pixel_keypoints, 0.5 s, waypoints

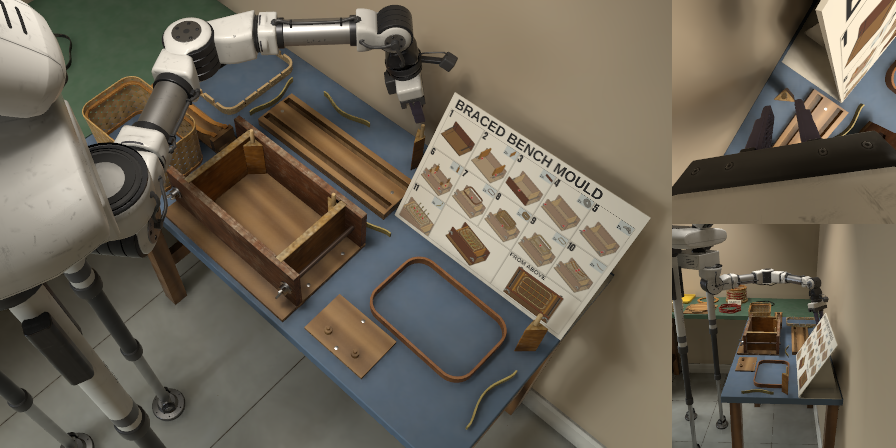R 168 -232 1437, 29 52 81, 4 84 -55, 30. Base. Camera 1264, -1 -54 -84

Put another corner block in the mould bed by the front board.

R573297533585340530586368531 B500500500
